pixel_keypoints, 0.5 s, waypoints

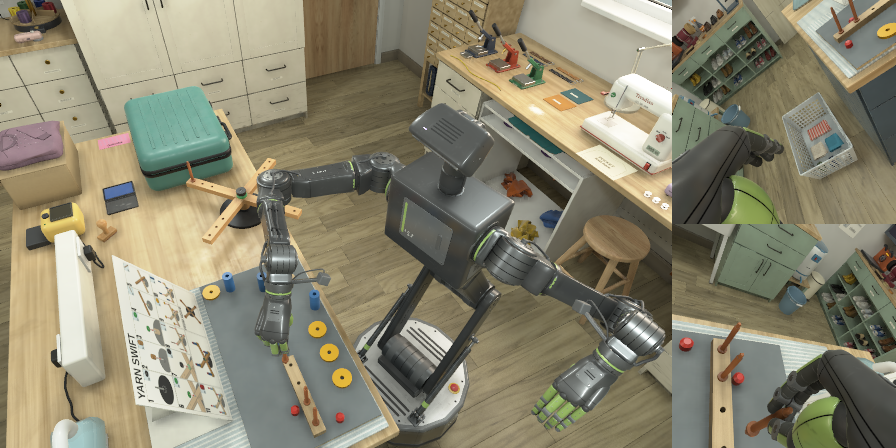R -126 291 1080, 0 69 72, -16 71 -68, 0, tips 16 40 124, 24 56 126, 7 53 125, -9 40 59, -21 40 54. L 470 370 954, 0 69 72, 86 -38 36, 96, tips 15 12 123, 21 -106 124, 4 -106 125, -13 -107 122, -28 -104 102. Base. Camera 1150, 0 -69 -72

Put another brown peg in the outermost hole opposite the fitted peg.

R412575548419615541417621547t501508497i498494498m500498499r499502498l500501498 L741719500737738500700780500 B500500500
